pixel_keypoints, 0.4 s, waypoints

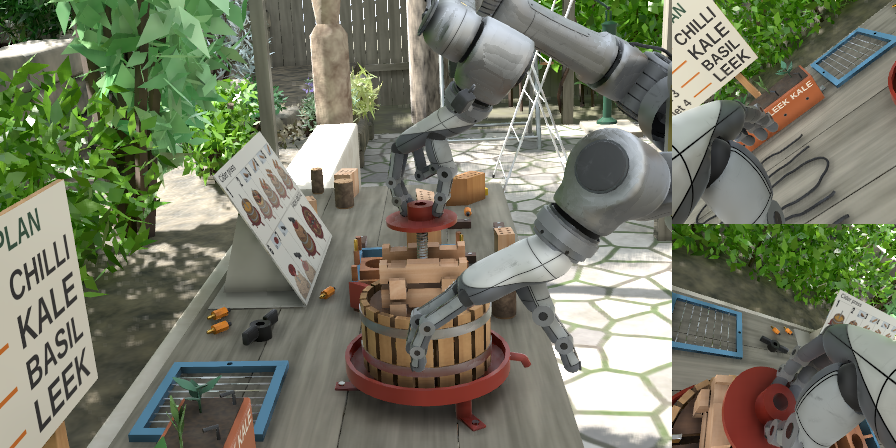R 122 -25 1152, 7 96 28, -80 -12 58, 27, tips 15 30 134, 27 74 135, 7 71 135, -11 47 60. L 166 143 860, 4 95 30, 99 0 -14, 104, tips 7 27 126, 25 -129 125, 7 -129 125, -12 -129 121. Base. Camera 602, -7 -95 -29

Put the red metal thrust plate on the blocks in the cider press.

R583355501596482506576478499t501532488i497479493m499487495r500499500 L659541500716704500597700500t500499500m500500500r500499500 B500500500
